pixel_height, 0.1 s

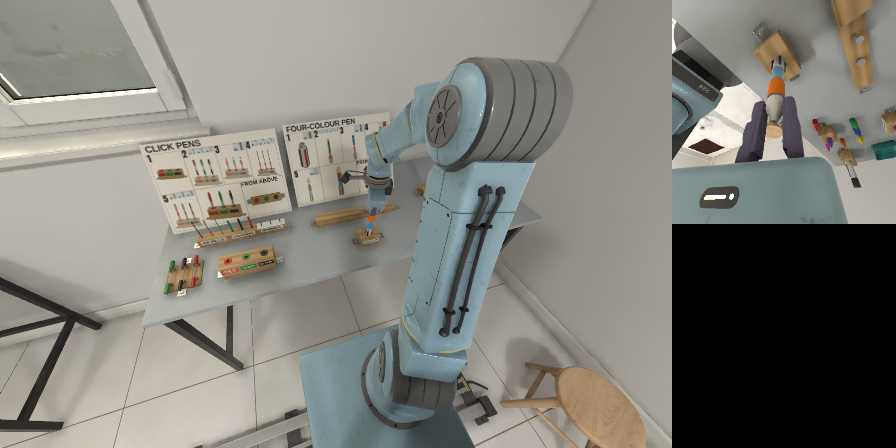R 113 465 506, 0 100 0, 10 0 99, 19. Camera 610, 0 73 68, 100 0 0

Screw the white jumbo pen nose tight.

R373206144500554499481
